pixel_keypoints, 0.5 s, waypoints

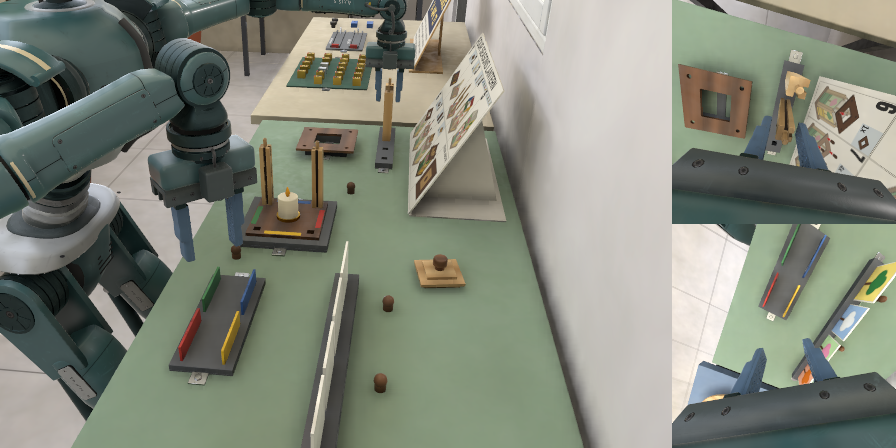R -151 22 766, 0 86 51, 83 -28 48, 52. L 124 -303 1498, -1 86 51, 99 6 -9, 34. Base. Camera 621, 1 -86 -51

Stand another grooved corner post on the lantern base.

R366389500 L554238504555314504547313502 B500500500
